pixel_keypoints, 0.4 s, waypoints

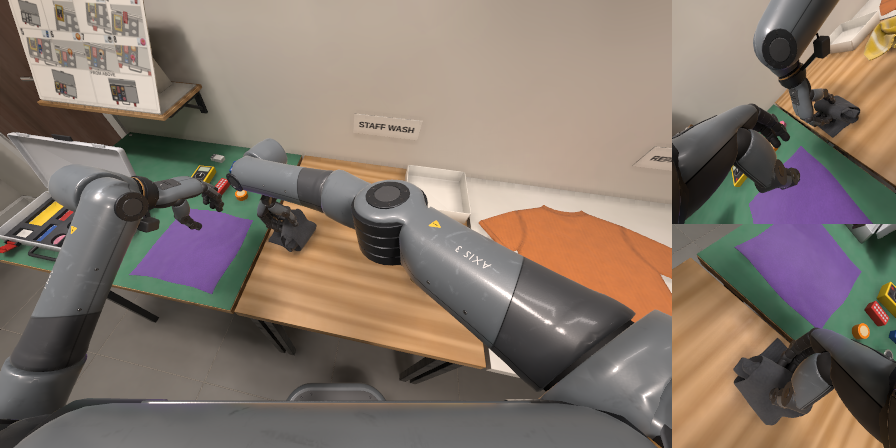R -141 1 727, 53 57 62, -83 22 51, 32, tips 17 23 123, 26 71 125, 6 72 125, -15 72 121. L -306 -21 593, 4 53 85, -47 76 -45, 44, tips 16 -17 123, 26 -77 125, 6 -77 124, -15 -77 121. Base. Head 0 53. Camera 1434, 0 -61 -80

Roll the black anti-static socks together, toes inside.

R419458495456495496440501500t500499500i500501500m500501500r500501500 L341434500360502497381469503t500500500i500500500m500500500r500500500 B500500500
